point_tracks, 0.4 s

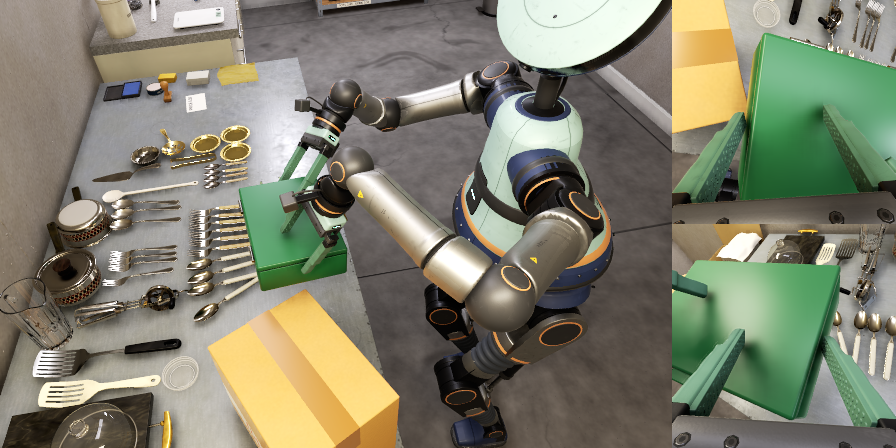R -94 -79 1054, -51 86 -2, -52 -28 81, 80. L -72 43 922, -43 56 71, -47 -81 36, 80. Camera 1018, -5 -71 -71
0: (319.3, 137.6, 1.057)
1: (301.7, 191.5, 1.014)
2: (280.6, 181.0, 1.094)
10: (322.3, 208.5, 0.837)
11: (284.5, 224.5, 0.940)
12: (308.1, 268.8, 0.904)

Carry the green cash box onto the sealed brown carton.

0: (318.2, 163.4, 0.992)
1: (304.3, 219.8, 0.933)
2: (275.0, 210.7, 1.007)
10: (334.0, 235.0, 0.775)
11: (286.7, 250.0, 0.871)
12: (316.5, 297.6, 0.842)
